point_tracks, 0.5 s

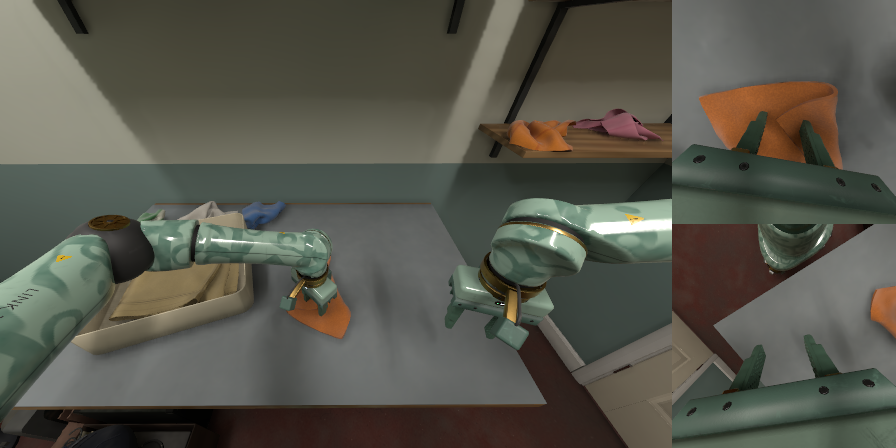R 233 175 389, 1 77 64, -96 -17 22, 55. L -55 207 583, -3 74 67, -72 -48 50, 46. Base. Head 0 40. Camera 556, 0 -77 -64
0: (501.7, 282.6, 0.312)
1: (493.2, 329.9, 0.381)
2: (446.2, 318.3, 0.397)
10: (312.0, 275.4, 0.502)
11: (305.6, 294.3, 0.599)
12: (322.7, 311.1, 0.566)
base: (0.000, 0.000, 0.000)
head: (0.001, 0.698)

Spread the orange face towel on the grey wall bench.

0: (501.6, 282.6, 0.312)
1: (493.1, 329.8, 0.381)
2: (446.1, 318.2, 0.397)
10: (312.1, 276.3, 0.506)
11: (306.9, 296.1, 0.600)
12: (321.3, 310.4, 0.572)
